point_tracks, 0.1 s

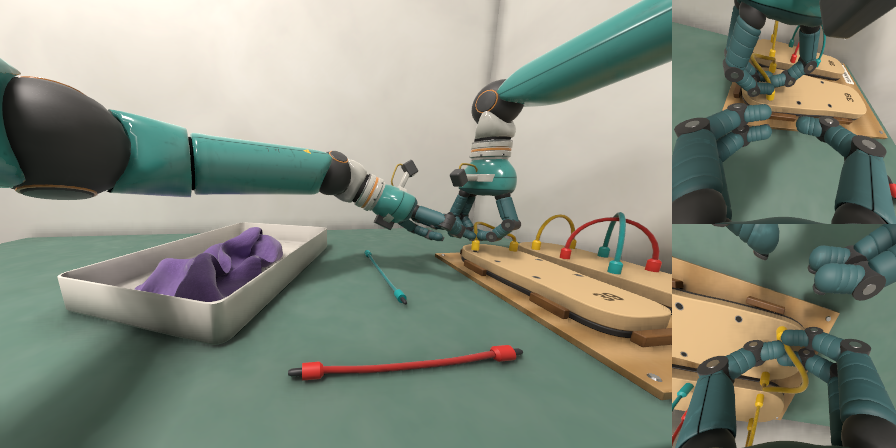R 265 32 426, -1 98 21, -45 -19 87, 0, tips 0 -7 128, 12 6 130, -12 0 128. L 202 17 399, 90 44 5, 6 0 -100, 24, tips 0 21 130, 12 -20 131, -12 -20 131. Base. Camera 163, 0 -98 -20
0: (485.9, 174.4, 0.401)
1: (481.9, 241.3, 0.417)
2: (471.3, 238.6, 0.435)
3: (0.000, -0.007, 0.128)
4: (0.012, 0.006, 0.130)
5: (-0.012, 0.000, 0.128)
10: (389.8, 202.6, 0.392)
11: (457.8, 233.5, 0.377)
12: (443.6, 232.5, 0.421)
13: (0.000, 0.021, 0.130)
14: (0.012, -0.020, 0.131)
15: (-0.012, -0.020, 0.131)
base: (0.000, 0.000, 0.000)

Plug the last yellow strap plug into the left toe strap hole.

0: (485.7, 185.7, 0.404)
1: (482.5, 251.9, 0.419)
2: (471.7, 248.7, 0.437)
3: (0.000, -0.001, 0.125)
4: (0.012, -0.002, 0.127)
5: (-0.012, -0.002, 0.128)
10: (390.1, 202.6, 0.393)
11: (458.0, 233.5, 0.378)
12: (443.8, 232.4, 0.422)
15: (-0.012, -0.020, 0.130)
